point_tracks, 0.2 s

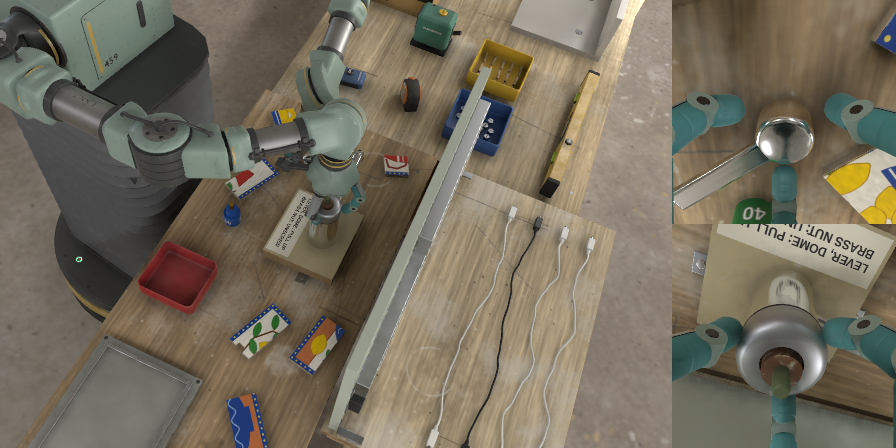R -16 -36 1267, -9 52 85, 56 -68 48, 56, tips 0 -38 147, 31 18 147, -29 17 147. L -56 -144 1469, -9 52 85, -99 8 -15, 58, tips 0 37 146, 31 -18 146, -32 -18 146. Base. Camera 1201, 9 -52 -85
0: (332.5, 167.7, 1.165)
1: (315.7, 217.6, 1.249)
2: (337.9, 191.6, 1.285)
3: (0.000, -0.038, 0.147)
4: (0.031, 0.018, 0.147)
5: (-0.029, 0.017, 0.147)
10: (313.0, 123.8, 1.367)
11: (292.5, 159.7, 1.463)
12: (326.9, 157.5, 1.475)
13: (0.000, 0.037, 0.146)
14: (0.031, -0.018, 0.146)
15: (-0.032, -0.018, 0.146)
base: (0.000, 0.000, 0.000)

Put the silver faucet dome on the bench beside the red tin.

0: (332.5, 167.6, 1.165)
1: (318.3, 214.5, 1.253)
2: (335.4, 194.4, 1.281)
3: (0.000, -0.025, 0.144)
4: (0.018, 0.011, 0.143)
5: (-0.018, 0.011, 0.142)
10: (313.0, 123.8, 1.367)
11: (291.3, 159.8, 1.463)
12: (328.2, 157.4, 1.475)
13: (0.000, 0.039, 0.146)
14: (0.034, -0.020, 0.146)
15: (-0.035, -0.020, 0.146)
